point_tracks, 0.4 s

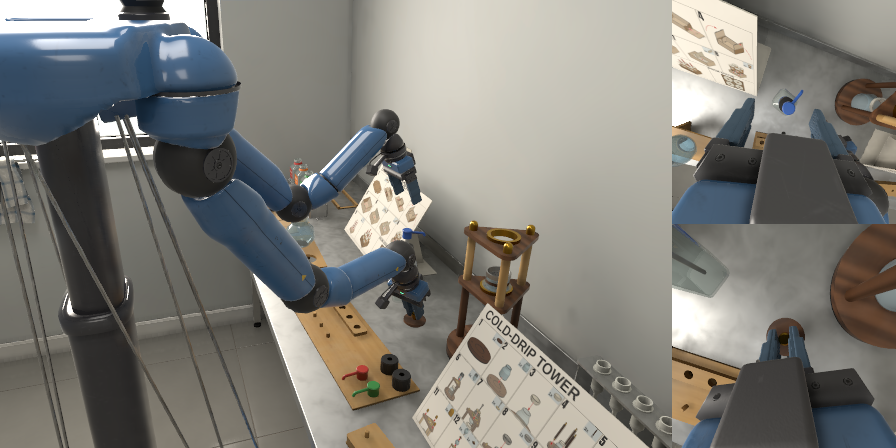R 211 233 1363, 27 70 66, 75 27 -60, 17. L 202 -85 1451, 33 80 51, 44 35 -83, 80. Base. Camera 824, 1 -92 -40
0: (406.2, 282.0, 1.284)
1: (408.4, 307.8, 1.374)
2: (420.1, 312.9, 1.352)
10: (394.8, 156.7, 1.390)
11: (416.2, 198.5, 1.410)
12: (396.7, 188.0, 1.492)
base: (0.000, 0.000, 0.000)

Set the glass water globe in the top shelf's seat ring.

0: (406.0, 282.0, 1.284)
1: (410.9, 308.9, 1.369)
2: (417.3, 311.7, 1.357)
10: (364.1, 161.8, 1.444)
11: (387.5, 199.6, 1.475)
12: (366.3, 190.1, 1.551)
